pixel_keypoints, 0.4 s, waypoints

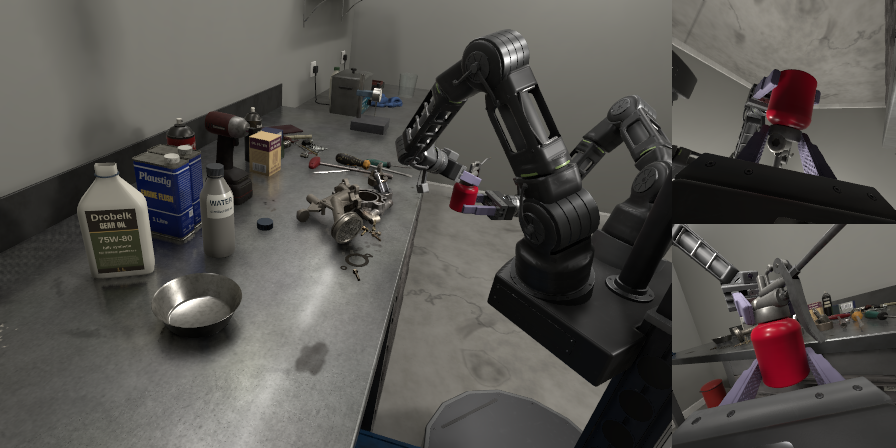R 375 -62 1278, -99 -4 -16, -12 -48 87, 70. L 384 -134 1239, 76 21 62, -49 -44 75, 50. Camera 1426, 8 -88 -47

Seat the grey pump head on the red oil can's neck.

R660470501628476503619458496 L606412500623424497638435503
